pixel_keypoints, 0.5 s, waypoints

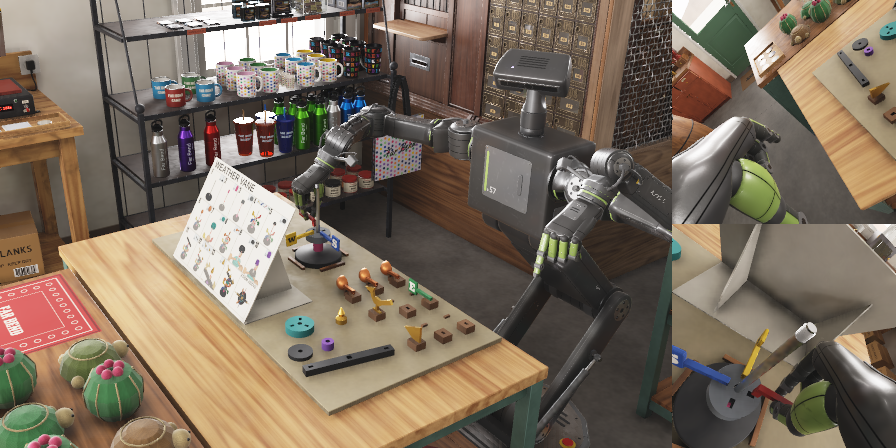R -75 -25 2131, 0 92 40, -87 19 -45, 0, tips 15 36 124, 16 54 126, 6 45 63, -10 43 56, -22 41 51. L 447 81 1557, 0 90 43, 83 -24 50, 72, tips 15 12 123, 15 -106 124, 6 -43 74, -10 -40 66, -22 -39 60. Base. Camera 1008, 0 -91 -42

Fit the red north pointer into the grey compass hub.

R473427501476487502468490499t502512496i502488495m500500500r500499500l500500500 L726477500733549499704566501t500500500i500500500m500500501r500500500l500500500 B500500500
